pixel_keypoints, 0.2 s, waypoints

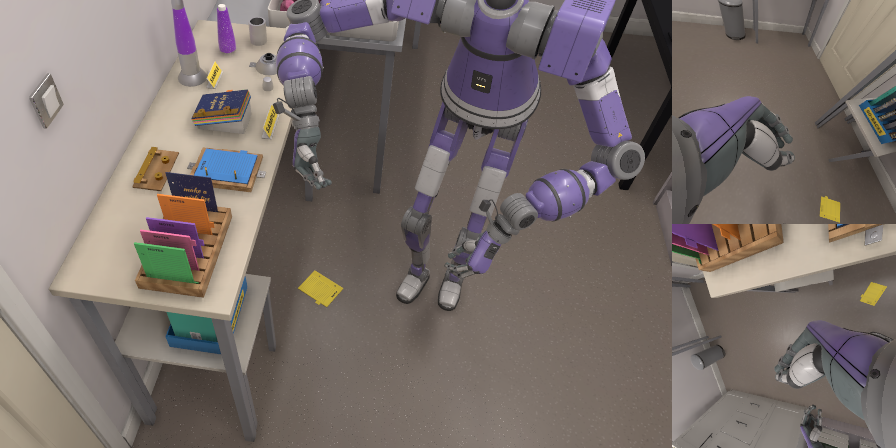R -39 -99 1411, 50 78 -37, -37 58 73, 0, tips 14 41 124, 21 51 126, 4 49 125, -13 51 122. L 305 96 1556, -58 16 80, 14 -94 30, 13, tips 15 -33 124, 23 -60 126, 6 -61 125, -10 -40 66. Base. Camera 2012, 2 -64 -77

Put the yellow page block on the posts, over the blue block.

R459382500t500503499i500497499m500500499r500500500 L650546500615542501614565499t500500500i500500500m500500500r500500500 B484480541
